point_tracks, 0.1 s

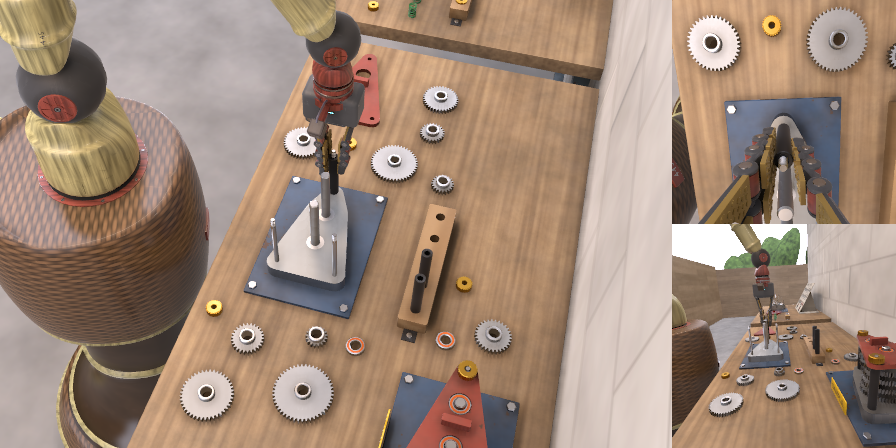R -4 -109 1392, 0 59 81, 96 22 -17, 15. Camera 2018, 0 -59 -80
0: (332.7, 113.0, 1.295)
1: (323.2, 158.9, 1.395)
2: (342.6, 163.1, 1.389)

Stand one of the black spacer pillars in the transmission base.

0: (332.4, 117.0, 1.302)
1: (327.4, 163.3, 1.401)
2: (338.3, 165.7, 1.398)
